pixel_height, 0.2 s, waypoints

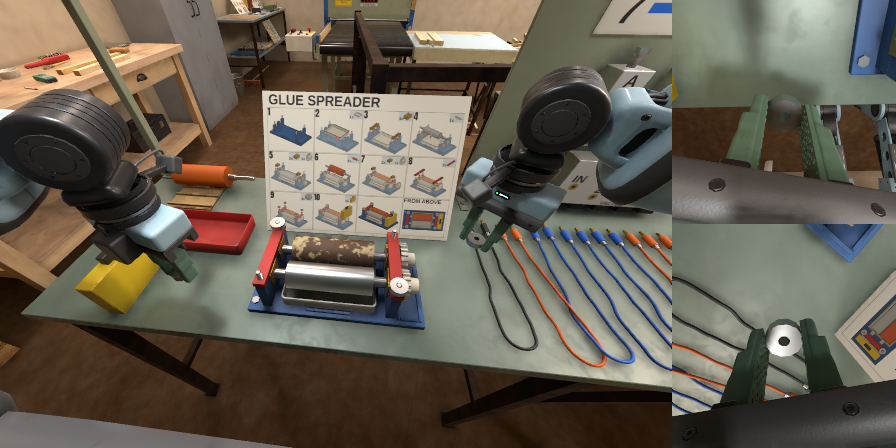R 237 307 267, 1 100 2, -68 -1 73, 26. L -239 313 207, 0 100 0, 94 0 -35, 26. Base. Head 6 46. Camera 431, 0 72 70, 100 0 0

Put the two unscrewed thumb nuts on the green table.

R473252084500553501474 L185282080500553501474
